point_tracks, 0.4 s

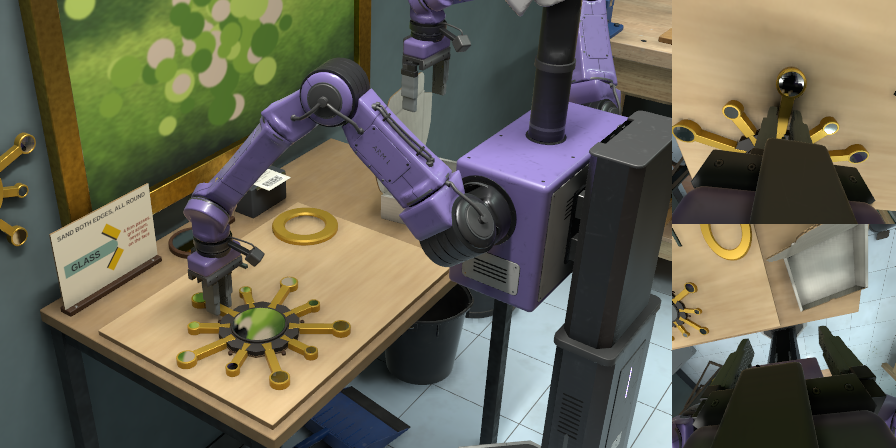R 175 -252 1773, 1 86 52, 62 -41 67, 94. L -221 150 1695, 0 85 52, 60 -42 68, 21. Base. Camera 1035, -1 -86 -52
0: (426.5, 36.4, 1.711)
1: (407.2, 104.4, 1.735)
2: (439.4, 86.3, 1.811)
10: (213.1, 249.1, 1.632)
11: (225.2, 297.3, 1.709)
12: (210.3, 307.7, 1.681)
base: (0.000, 0.000, 0.000)

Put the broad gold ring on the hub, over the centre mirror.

0: (426.8, 36.4, 1.711)
1: (407.5, 104.3, 1.735)
2: (439.7, 86.2, 1.811)
10: (221.3, 225.6, 1.642)
11: (237.4, 271.5, 1.727)
12: (213.8, 287.7, 1.682)
